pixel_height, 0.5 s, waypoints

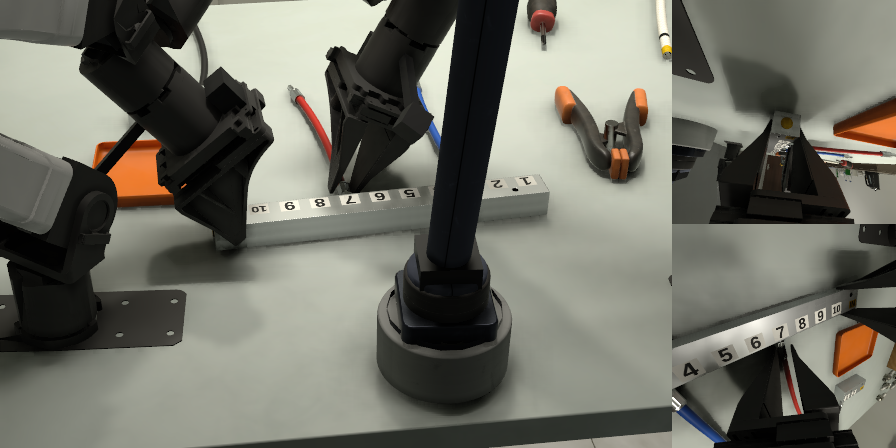R 4 556 854, -47 88 -8, -86 -48 -16, 18. L -97 561 800, 61 78 11, -17 0 99, 30. Camera 578, 0 58 82, 100 1 0

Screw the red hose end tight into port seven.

R348183022492499555500 L230222017500500500490
